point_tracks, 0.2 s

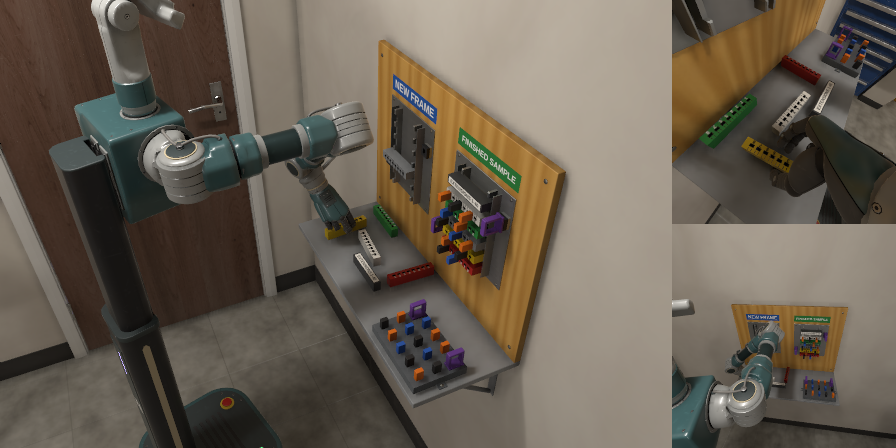R 21 -9 1678, 20 47 86, 54 68 -50, 34, tips 15 22 124, 24 71 125, 6 71 125, -10 41 66, -21 40 59. Base. Camera 1974, -3 -79 -62
0: (333.6, 198.0, 1.575)
1: (337.3, 213.3, 1.691)
2: (347.7, 226.2, 1.664)
3: (0.015, 0.022, 0.124)
4: (0.024, 0.071, 0.125)
5: (0.006, 0.071, 0.125)
6: (-0.010, 0.041, 0.066)
7: (-0.021, 0.040, 0.059)
base: (0.000, 0.000, 0.000)

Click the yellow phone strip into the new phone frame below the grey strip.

0: (333.9, 202.2, 1.583)
1: (337.5, 217.2, 1.699)
2: (347.9, 230.1, 1.673)
4: (0.025, 0.071, 0.125)
